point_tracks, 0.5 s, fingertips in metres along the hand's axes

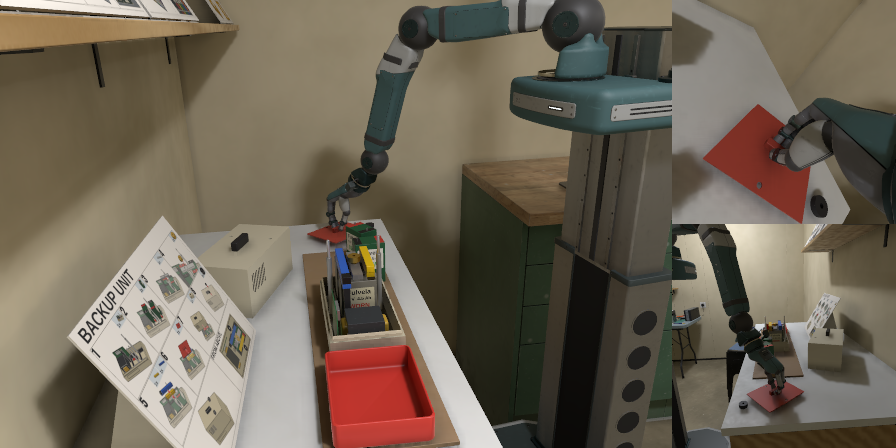R 6 5 1583, -3 96 27, -71 -21 67, 8, tips 16 34 124, 21 57 125, 5 57 125. Camera 587, -5 -94 -35
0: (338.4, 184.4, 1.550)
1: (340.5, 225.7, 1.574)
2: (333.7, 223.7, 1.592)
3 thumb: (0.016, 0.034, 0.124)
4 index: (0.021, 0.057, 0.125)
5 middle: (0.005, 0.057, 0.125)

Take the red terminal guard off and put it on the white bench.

0: (338.1, 188.8, 1.555)
1: (339.2, 229.6, 1.581)
2: (334.3, 228.1, 1.595)
3 thumb: (0.018, 0.043, 0.121)
4 index: (0.021, 0.051, 0.123)
5 middle: (0.004, 0.055, 0.124)
